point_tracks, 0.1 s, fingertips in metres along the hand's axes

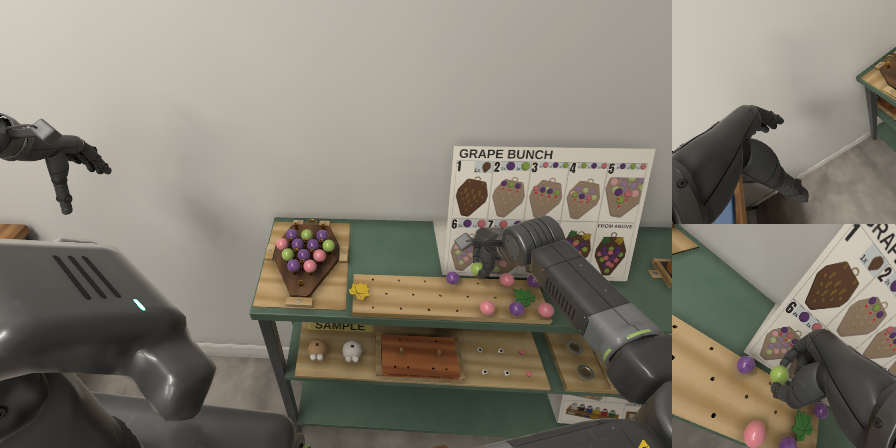R 313 94 812, 2 72 70, 5 -70 71, 13, tips 15 27 124, 16 68 126, 6 44 66, -10 41 60, -22 40 54. L -467 -69 696, 2 72 70, -11 69 -71, 96, tips 15 12 123, 21 -106 124, 4 -106 125, -13 -107 122, -28 -104 102. Base. Camera 714, -2 -72 -70
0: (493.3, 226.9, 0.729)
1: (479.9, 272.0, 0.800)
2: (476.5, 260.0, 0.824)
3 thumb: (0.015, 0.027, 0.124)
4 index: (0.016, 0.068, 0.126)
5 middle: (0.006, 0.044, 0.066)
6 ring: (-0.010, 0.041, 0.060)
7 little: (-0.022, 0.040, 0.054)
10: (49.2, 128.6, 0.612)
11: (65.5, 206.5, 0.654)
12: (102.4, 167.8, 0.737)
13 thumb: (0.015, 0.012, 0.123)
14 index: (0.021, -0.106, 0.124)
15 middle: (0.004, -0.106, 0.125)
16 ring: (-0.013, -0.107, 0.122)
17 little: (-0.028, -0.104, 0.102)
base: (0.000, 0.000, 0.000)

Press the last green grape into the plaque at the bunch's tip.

0: (473.4, 218.5, 0.715)
1: (461.1, 262.7, 0.792)
2: (459.3, 255.5, 0.806)
3 thumb: (0.016, 0.034, 0.124)
4 index: (0.016, 0.062, 0.124)
7 little: (-0.021, 0.040, 0.053)
10: (49.1, 128.6, 0.612)
11: (65.5, 206.5, 0.654)
12: (102.4, 167.8, 0.737)
